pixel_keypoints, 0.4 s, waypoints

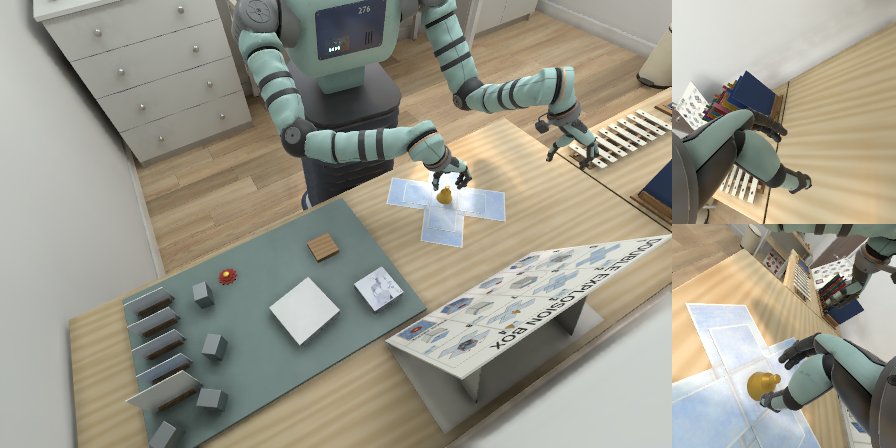R 293 -102 909, 6 59 80, 99 -16 4, 46, tips 12 10 105, 18 69 105, 4 69 105. L 571 -156 859, 7 61 79, -91 -28 30, 61, tips 13 -3 105, 18 -77 106, 4 -76 105. Base. Camera 740, -7 -59 -80

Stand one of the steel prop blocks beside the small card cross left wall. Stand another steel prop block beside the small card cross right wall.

R627351385600413404631409399t500495500i500505500m500505500 L734376454693430456723452441t500498500i500504500m500503500 B500500500
